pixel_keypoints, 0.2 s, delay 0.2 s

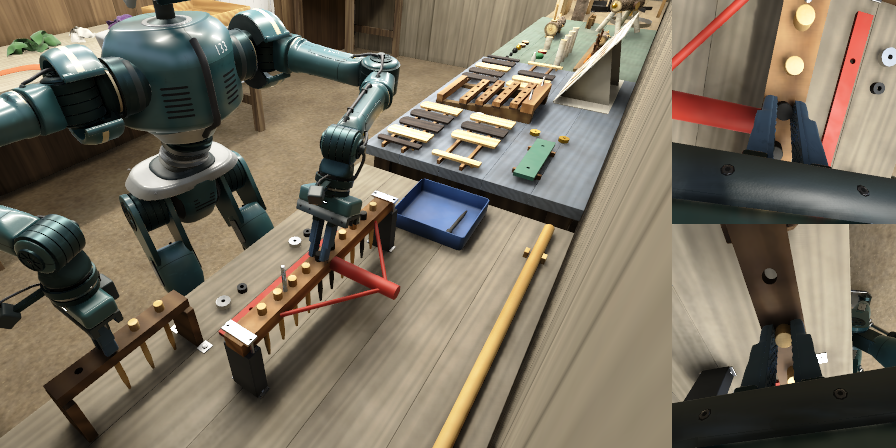R -370 191 684, 1 79 61, -82 -34 46, 14. L -32 53 815, -20 92 33, -83 -34 45, 15. Base. Camera 702, -1 -79 -61

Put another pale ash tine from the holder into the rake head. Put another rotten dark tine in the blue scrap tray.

R235579475268666482261657473 L495434480477522477487528485 B500500500
